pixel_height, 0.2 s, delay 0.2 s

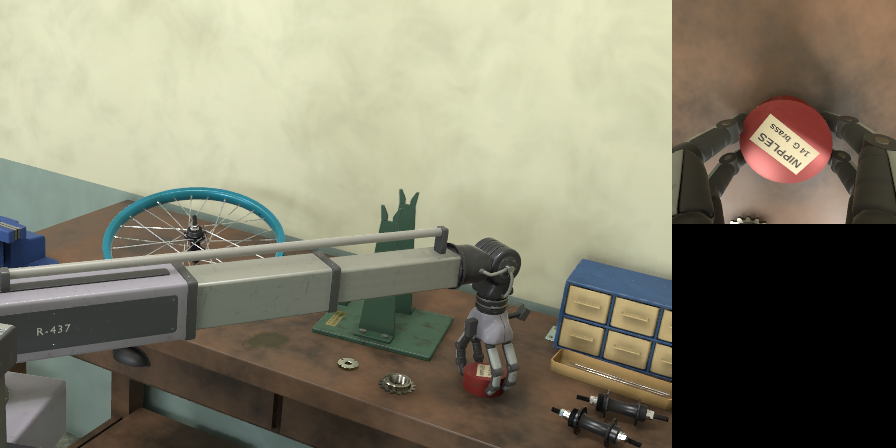R 366 808 1510, 7 100 4, 48 0 -88, 66, tips 19 -40 146, 18 41 146, -18 40 146, -18 -39 146. Camera 831, 3 33 94, 100 -10 0

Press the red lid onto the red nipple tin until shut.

R483377020500500500485t499532491i500454485m500452483r500545485
